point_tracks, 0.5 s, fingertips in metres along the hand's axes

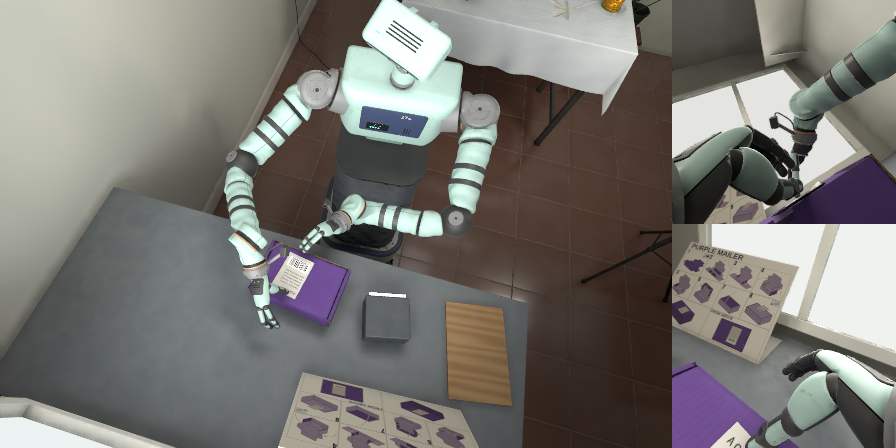R -145 219 969, 44 56 70, -21 82 -53, 80, tips 13 -7 104, 18 85 105, 4 85 105. L -88 64 1034, -72 69 6, 12 4 99, 13, tips 13 -26 104, 18 -52 105, 4 -52 105. Base. Camera 1863, 6 -44 -90
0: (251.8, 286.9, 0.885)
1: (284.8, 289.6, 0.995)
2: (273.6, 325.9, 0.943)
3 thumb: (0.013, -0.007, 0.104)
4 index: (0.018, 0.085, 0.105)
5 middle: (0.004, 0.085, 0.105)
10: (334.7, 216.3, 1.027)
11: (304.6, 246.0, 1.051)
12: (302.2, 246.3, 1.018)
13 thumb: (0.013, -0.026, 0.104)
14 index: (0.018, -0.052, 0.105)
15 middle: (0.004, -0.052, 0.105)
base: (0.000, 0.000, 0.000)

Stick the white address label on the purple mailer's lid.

0: (252.4, 287.4, 0.893)
1: (283.4, 295.6, 0.996)
2: (274.8, 322.6, 0.954)
3 thumb: (0.001, 0.017, 0.105)
10: (335.5, 217.7, 1.025)
11: (305.4, 247.4, 1.050)
12: (302.9, 247.8, 1.015)
13 thumb: (0.013, -0.024, 0.104)
14 index: (0.018, -0.055, 0.105)
15 middle: (0.004, -0.055, 0.105)
